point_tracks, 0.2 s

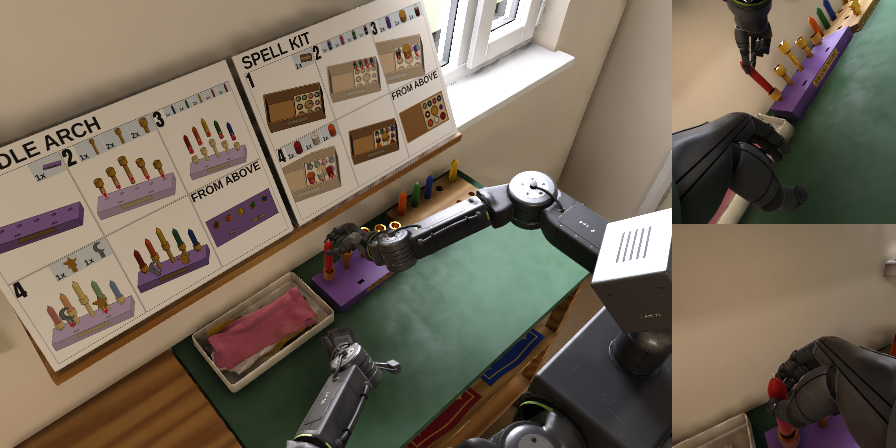R -14 54 1262, -75 44 49, 2 -72 69, 15, tips 13 27 104, 19 54 105, 5 54 105, -9 36 47, -18 35 43. L 19 274 1157, -4 57 82, 23 81 -55, 38, tips 13 -14 105, 18 -64 105, 3 -64 105, -10 -65 102, -23 -67 92. Base. Camera 1091, 0 -70 -72
0: (370.2, 223.6, 1.204)
1: (328.8, 252.4, 1.251)
2: (329.2, 241.0, 1.274)
3: (0.013, 0.027, 0.104)
4: (0.019, 0.054, 0.105)
5: (0.005, 0.054, 0.105)
6: (-0.009, 0.036, 0.047)
7: (-0.018, 0.035, 0.043)
10: (347.2, 330.6, 1.058)
11: (347.1, 366.9, 1.141)
12: (340.6, 341.2, 1.173)
13: (0.013, -0.014, 0.105)
14: (0.018, -0.064, 0.105)
15: (0.003, -0.064, 0.105)
16: (-0.010, -0.065, 0.102)
17: (-0.023, -0.067, 0.092)
base: (0.000, 0.000, 0.000)

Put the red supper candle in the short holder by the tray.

0: (370.0, 224.3, 1.207)
1: (329.1, 251.1, 1.258)
2: (329.4, 244.5, 1.272)
3: (0.013, 0.039, 0.100)
4: (0.019, 0.049, 0.103)
5: (0.005, 0.047, 0.103)
10: (347.4, 330.5, 1.058)
11: (347.2, 366.9, 1.141)
12: (340.7, 341.2, 1.173)
15: (0.003, -0.065, 0.105)
16: (-0.010, -0.064, 0.102)
